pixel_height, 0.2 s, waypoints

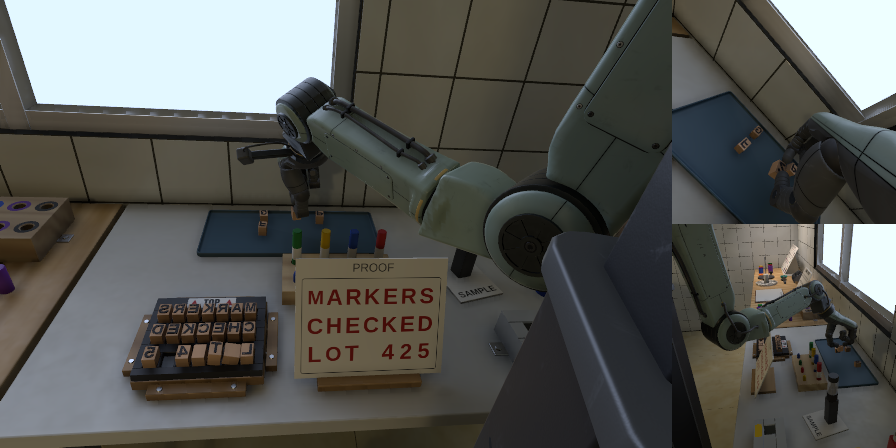R -40 403 678, 14 99 3, -22 1 98, 6, tips 22 38 129, 24 72 131, 8 54 76, -13 52 68. Base. Camera 470, 4 54 84, 100 -8 0

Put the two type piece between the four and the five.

R269208073499466501494t501508496i501493497m500499501r500500500 B500500500
